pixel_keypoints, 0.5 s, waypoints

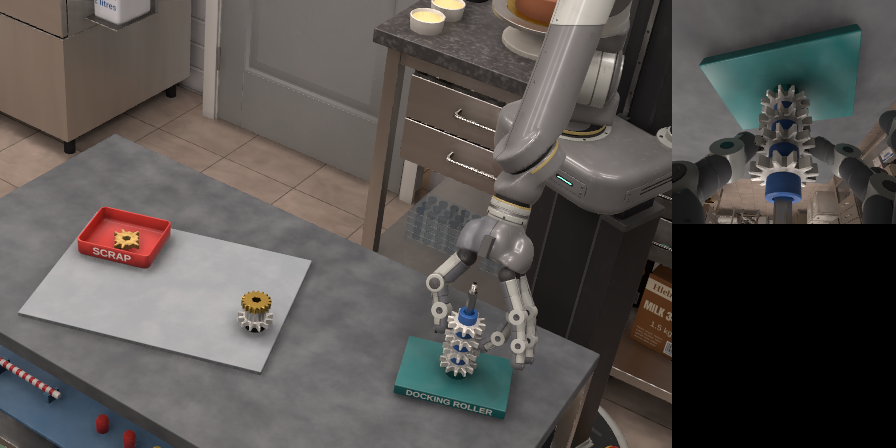R 194 158 1644, -32 94 16, 86 35 -36, 47, tips 0 -36 176, 30 95 176, 0 34 178, -30 95 176. Camera 1154, 10 -81 -57

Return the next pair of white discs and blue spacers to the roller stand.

R655544500604639501652670499t500493500i500515492m500506500r500514492
